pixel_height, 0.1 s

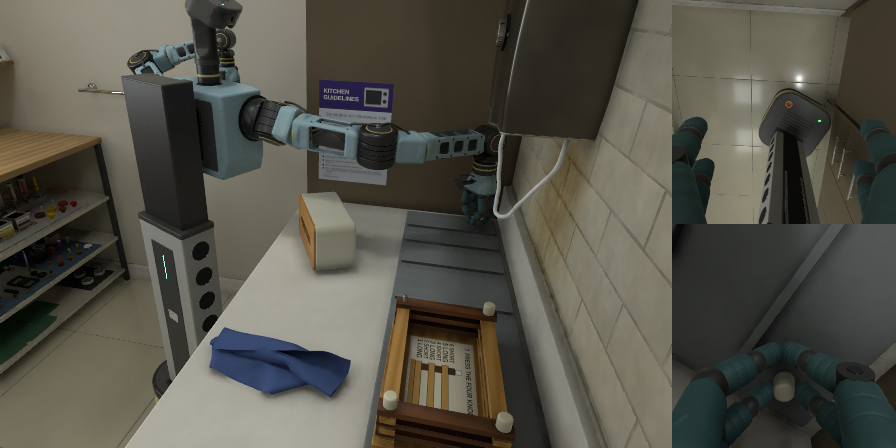R 398 524 1105, 1 100 0, -42 1 91, 0, tips 18 -8 131, 19 5 131, -19 15 131, -19 -16 131. L -380 341 1637, 0 100 0, 99 0 -17, 112, tips 19 66 131, 19 -66 131, -19 -66 131, -19 66 131. Base. Camera 563, 1 45 90, 100 -2 0

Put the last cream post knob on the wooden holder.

R464218059500500501500t500502499i500496499m500495498r500505498 L228104222500500500500 B500500500
